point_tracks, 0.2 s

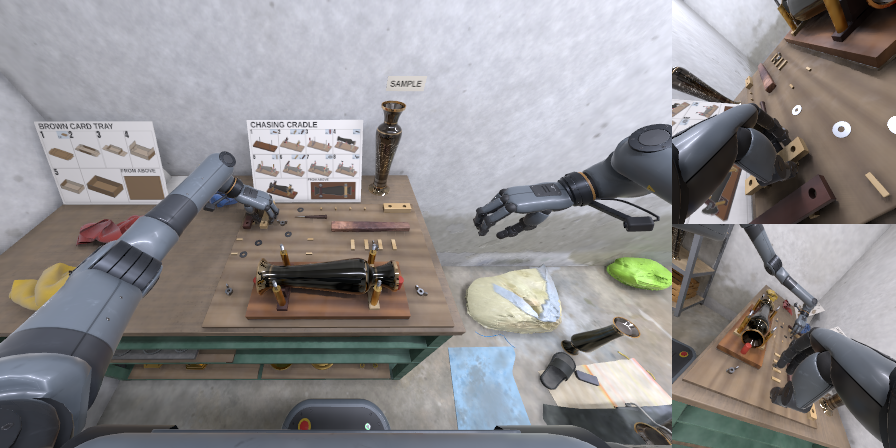R 353 15 503, -23 62 75, -96 -29 -6, 30, tips 17 24 123, 26 70 125, 6 70 125, -13 40 66. L -246 -17 781, 3 58 82, -100 1 3, 22, tips 17 -25 124, 25 -63 125, 6 -64 125, -13 -40 66. Base. Head 0 47. Camera 600, 0 -68 -73
0: (541.5, 190.8, 0.413)
1: (502.4, 233.0, 0.505)
2: (482.1, 226.7, 0.501)
3: (0.017, 0.024, 0.123)
4: (0.026, 0.070, 0.125)
5: (0.006, 0.070, 0.125)
6: (-0.013, 0.040, 0.066)
10: (253.2, 194.7, 0.683)
11: (258.5, 218.2, 0.782)
12: (270.4, 218.1, 0.781)
13: (0.017, -0.025, 0.124)
14: (0.025, -0.063, 0.125)
15: (0.006, -0.064, 0.125)
16: (-0.013, -0.040, 0.066)
base: (0.000, 0.000, 0.000)
head: (0.001, 0.821)

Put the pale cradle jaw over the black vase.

0: (541.5, 190.8, 0.414)
1: (502.5, 233.0, 0.505)
2: (482.0, 226.7, 0.501)
6: (-0.013, 0.041, 0.066)
10: (253.2, 194.7, 0.684)
11: (260.9, 218.2, 0.782)
12: (268.0, 218.1, 0.781)
13: (0.018, -0.041, 0.119)
14: (0.024, -0.056, 0.122)
15: (0.006, -0.059, 0.122)
16: (-0.013, -0.040, 0.064)
